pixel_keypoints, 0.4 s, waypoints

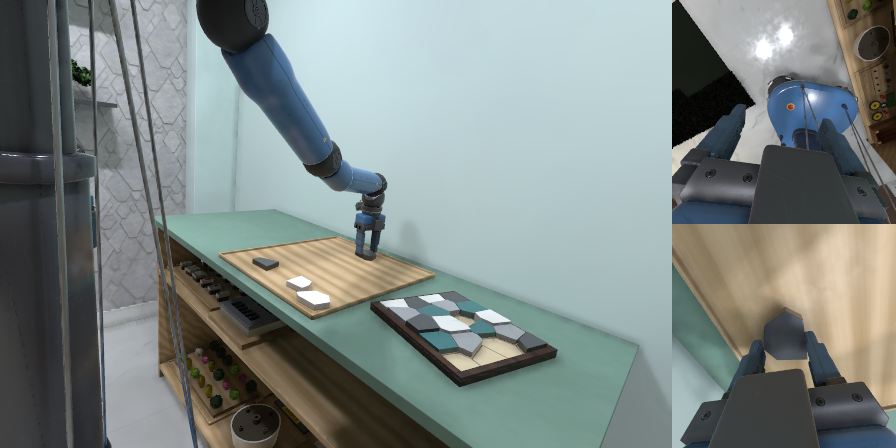R 105 86 1180, -10 97 23, -82 5 -57, 53. L -675 45 880, -11 97 23, 99 9 8, 94. Base. Camera 1133, 11 -97 -23

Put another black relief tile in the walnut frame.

R536474485538525484525527486 L233456500 B500500500
